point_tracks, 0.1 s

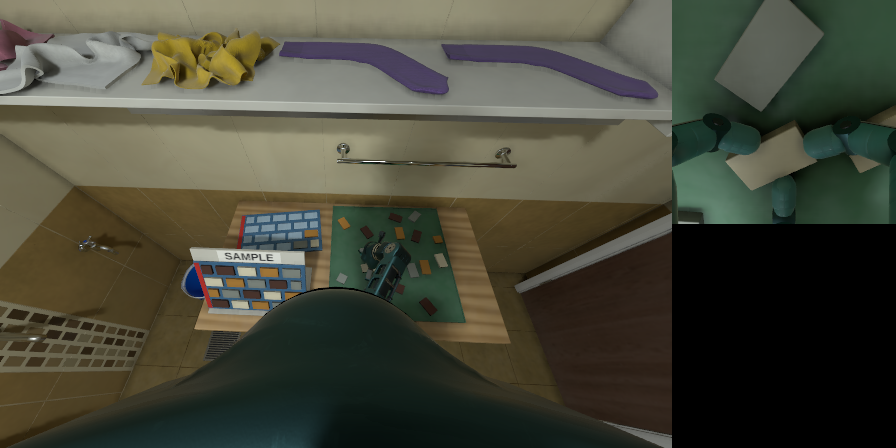R 142 175 900, 1 54 84, 62 65 -43, 36, tips 0 -27 137, 21 12 135, -24 14 137. Base. Head 0 57. Camera 863, 0 -54 -84
0: (374.4, 253.7, 0.799)
1: (365.5, 261.4, 0.912)
2: (375.2, 271.7, 0.888)
3: (0.000, -0.027, 0.137)
4: (0.021, 0.012, 0.135)
5: (-0.024, 0.014, 0.137)
base: (0.000, 0.000, 0.000)
head: (0.001, 1.000)

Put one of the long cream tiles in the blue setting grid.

0: (374.5, 253.5, 0.798)
1: (366.8, 262.6, 0.907)
2: (373.9, 270.1, 0.890)
3: (0.000, -0.021, 0.134)
4: (0.017, 0.010, 0.133)
5: (-0.016, 0.009, 0.132)
head: (0.004, 1.000)
